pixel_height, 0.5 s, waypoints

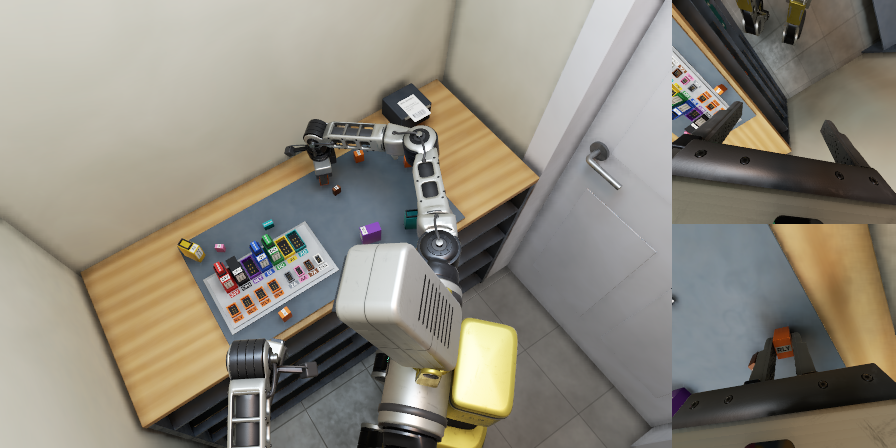R -121 1256 851, 0 100 0, -20 0 98, 23. L -183 973 181, 0 100 0, -24 0 -97, 110. Base. Camera 1301, -6 88 48, 100 6 0

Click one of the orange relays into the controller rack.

R320175064500504500477 L273384328 B500500500
